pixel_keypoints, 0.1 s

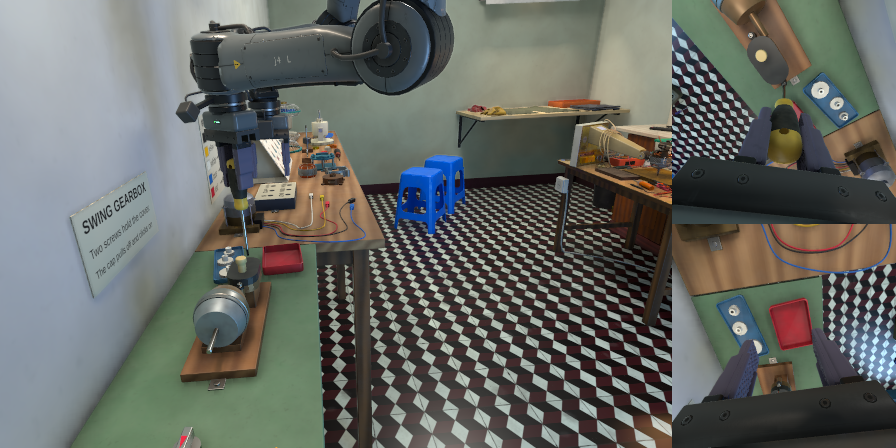R -148 -121 923, 4 94 35, 99 -7 8, 62. L -178 -79 742, 5 93 36, -76 -20 62, 30. Base. Camera 409, -4 -94 -35

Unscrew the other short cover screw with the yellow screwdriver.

R429338500 L392333501401432491404436509 B500500500
